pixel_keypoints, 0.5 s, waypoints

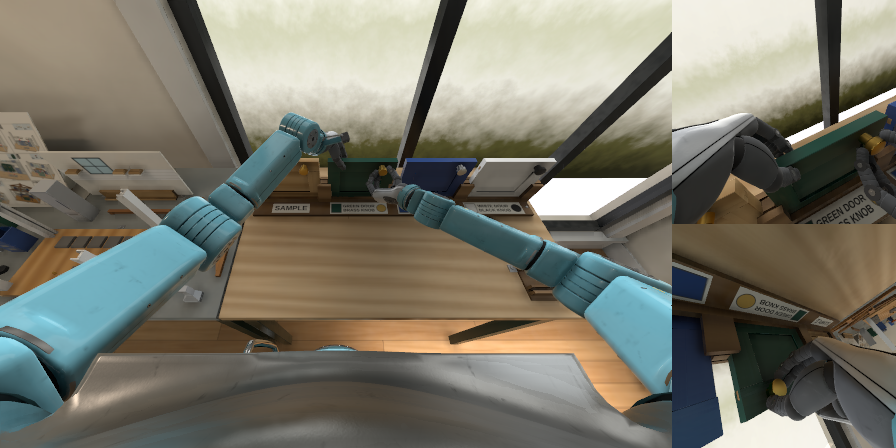R 141 -152 666, 0 -83 55, -81 33 49, 23, tips 15 28 124, 24 65 125, 6 65 126. L 19 -186 680, 42 51 75, 0 83 -56, 13, tips 16 -33 125, 25 -61 126, 7 -61 125. Base. Head 0 56. Camera 631, 0 -56 -83

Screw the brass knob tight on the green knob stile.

R551470499546413484546432516t500496500i500504500m500504500 L487360502505411507505405497t503471488i497516494m499512495 B500500500
